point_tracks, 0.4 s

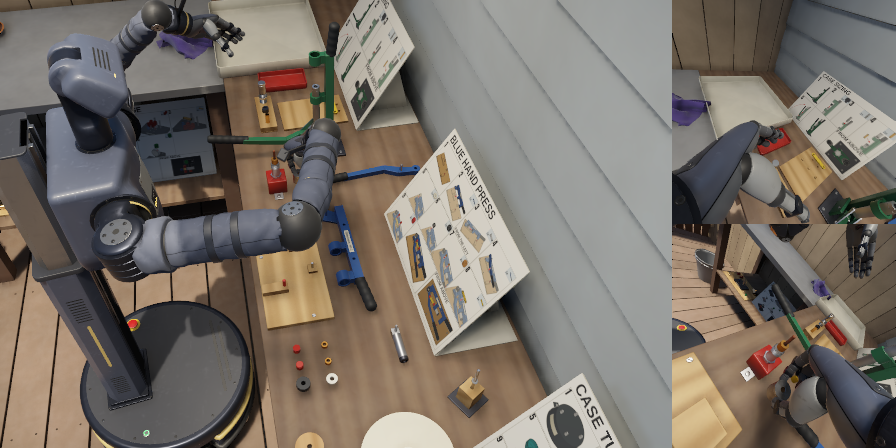R -98 -131 1564, -1 66 75, -57 -62 54, 13, tips 14 27 124, 16 66 125, 7 45 63, -10 42 56, -22 42 51. L -273 -487 1636, 77 54 35, -12 65 -75, 96, tips 15 12 123, 21 -106 124, 4 -106 125, -13 -107 122, -28 -104 102. Base. Camera 1172, 1 -66 -75
0: (294.9, 136.4, 1.474)
1: (300.3, 176.0, 1.555)
2: (293.4, 168.6, 1.573)
3: (0.014, 0.027, 0.124)
4: (0.016, 0.066, 0.125)
5: (0.007, 0.045, 0.063)
6: (-0.010, 0.042, 0.056)
7: (-0.022, 0.042, 0.051)
10: (196.3, 13.2, 1.594)
11: (228.6, 51.9, 1.593)
12: (239.0, 33.4, 1.679)
13: (0.015, 0.012, 0.123)
14: (0.021, -0.106, 0.124)
15: (0.004, -0.106, 0.125)
16: (-0.013, -0.107, 0.122)
17: (-0.028, -0.104, 0.102)
base: (0.000, 0.000, 0.000)

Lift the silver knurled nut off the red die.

0: (296.9, 152.7, 1.511)
1: (299.4, 189.4, 1.595)
2: (298.2, 184.2, 1.608)
3: (0.016, 0.039, 0.121)
4: (0.017, 0.054, 0.122)
6: (-0.011, 0.043, 0.056)
7: (-0.021, 0.041, 0.052)
10: (196.1, 13.0, 1.594)
11: (228.5, 51.8, 1.593)
12: (238.8, 33.3, 1.680)
